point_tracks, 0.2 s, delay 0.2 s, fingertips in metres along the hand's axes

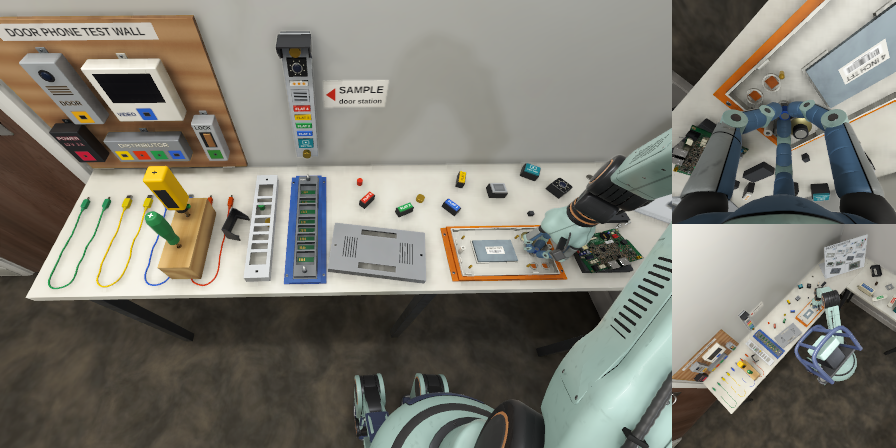R 491 60 725, 0 52 86, -39 -79 48, 9, tips 0 -11 147, 12 7 146, -11 6 147. Base. Camera 682, 0 -52 -85
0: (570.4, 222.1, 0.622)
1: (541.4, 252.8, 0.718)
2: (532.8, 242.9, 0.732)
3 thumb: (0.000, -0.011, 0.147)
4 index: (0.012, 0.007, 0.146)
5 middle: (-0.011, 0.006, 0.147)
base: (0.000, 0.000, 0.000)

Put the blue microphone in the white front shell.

0: (569.8, 223.7, 0.625)
1: (539.5, 252.4, 0.723)
2: (533.7, 245.6, 0.733)
3 thumb: (0.000, -0.005, 0.144)
4 index: (0.003, 0.001, 0.142)
5 middle: (-0.002, 0.001, 0.141)
